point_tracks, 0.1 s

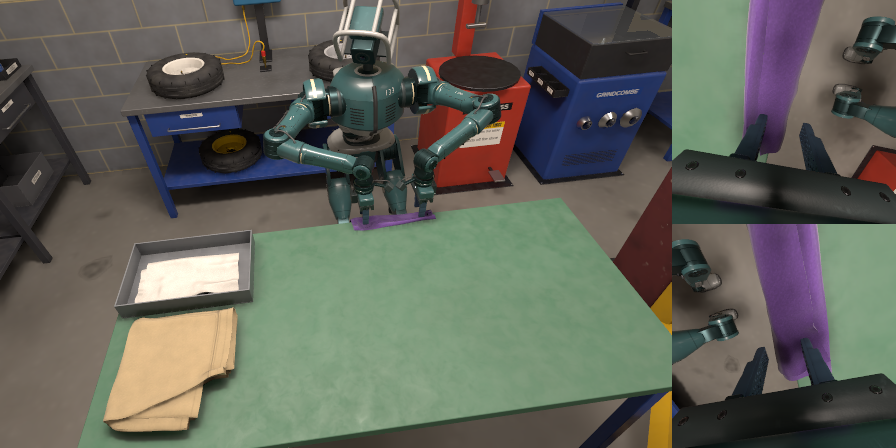R 99 -28 1462, 6 72 69, 13 68 -72, 43. L 295 -53 1476, 4 72 70, -13 -69 72, 43. Base. Camera 1823, -5 -73 -69
0: (362.9, 188.4, 1.379)
1: (361.6, 209.1, 1.485)
2: (364.9, 221.1, 1.440)
10: (421.9, 181.2, 1.392)
11: (416.0, 202.1, 1.498)
12: (420.9, 213.9, 1.453)
base: (0.000, 0.000, 0.000)

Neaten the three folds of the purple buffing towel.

0: (362.8, 188.9, 1.384)
1: (361.2, 208.6, 1.492)
2: (364.8, 221.9, 1.443)
10: (421.6, 181.6, 1.396)
11: (415.6, 201.5, 1.505)
12: (420.9, 214.5, 1.456)
